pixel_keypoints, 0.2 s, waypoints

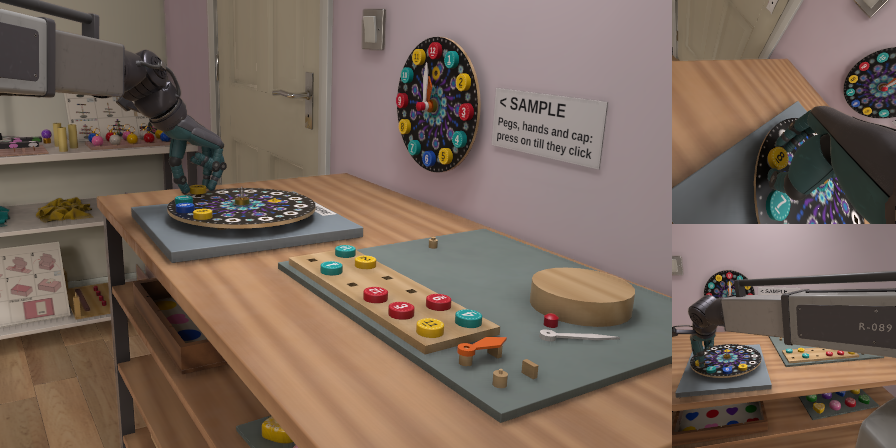R -253 -73 1270, -1 96 28, 72 -19 67, 34, tips 14 22 121, 23 71 123, 6 71 123, -8 29 65, -17 31 57. Base. Camera 350, 2 -96 -27

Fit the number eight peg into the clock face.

R359341500348443498375435501t501500500i501501500m500502500r499502509l500500507 B500500500
